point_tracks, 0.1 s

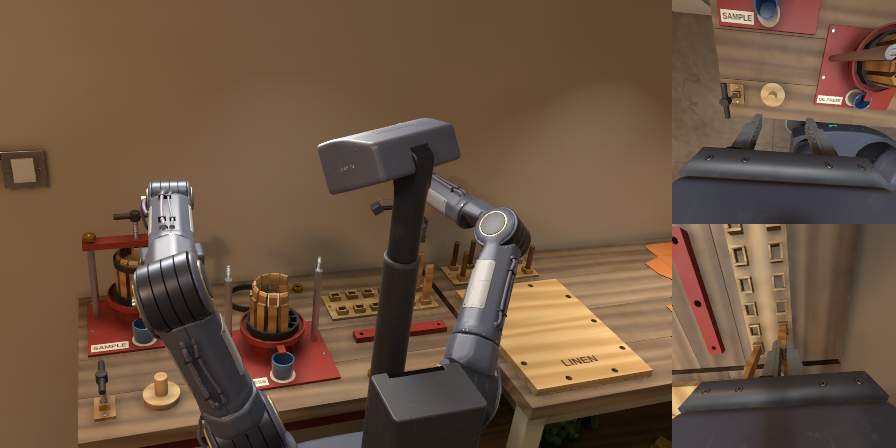R 171 87 1776, -7 89 45, -30 -45 84, 7. L -306 155 1340, -7 89 46, 95 -8 29, 62. Base. Camera 988, 7 -88 -46
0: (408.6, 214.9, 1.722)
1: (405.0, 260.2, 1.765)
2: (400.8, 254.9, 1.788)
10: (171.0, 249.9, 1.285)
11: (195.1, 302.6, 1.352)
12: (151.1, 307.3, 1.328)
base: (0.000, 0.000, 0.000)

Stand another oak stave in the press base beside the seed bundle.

0: (408.5, 213.0, 1.719)
1: (404.4, 257.7, 1.766)
2: (401.3, 253.8, 1.782)
10: (171.0, 249.8, 1.285)
11: (195.2, 302.5, 1.352)
12: (151.2, 307.3, 1.328)
